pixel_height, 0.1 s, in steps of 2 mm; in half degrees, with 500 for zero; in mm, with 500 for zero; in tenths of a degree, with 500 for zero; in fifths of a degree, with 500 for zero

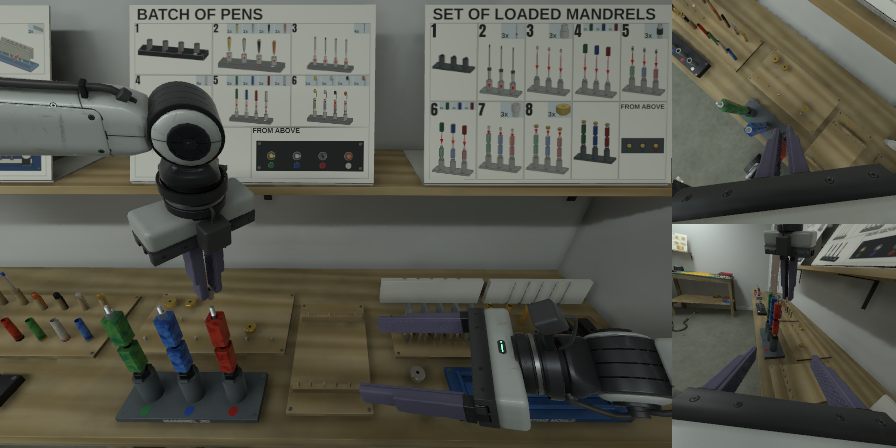R 61 367 259, -89 34 29, 31 0 95, 100. L -193 312 336, -21 96 19, 66 -1 75, 10. Base. Head 4 31. Camera 1367, 0 52 86, 100 0 0

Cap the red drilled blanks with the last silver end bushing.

R379354500 L204284540499506500490
